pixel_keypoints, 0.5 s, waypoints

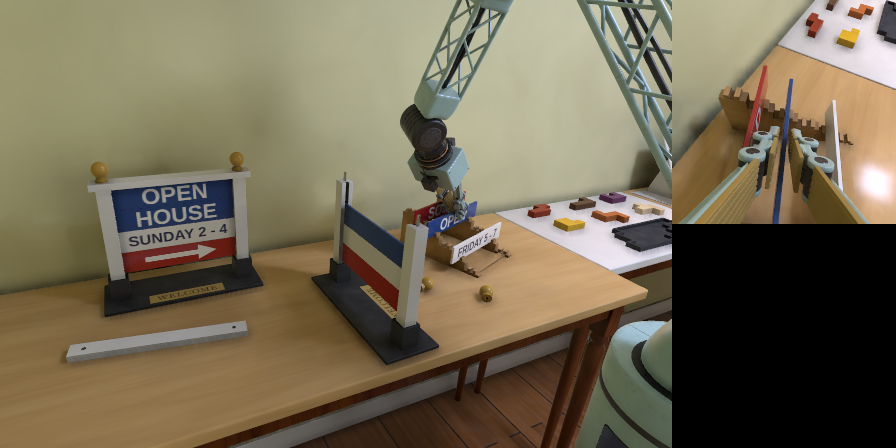R 341 -39 1261, 42 54 73, 70 31 -64, 15. Base. Camera 566, 4 -92 -40

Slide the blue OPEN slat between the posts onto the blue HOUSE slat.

R608440500615477496622480504 B500500500
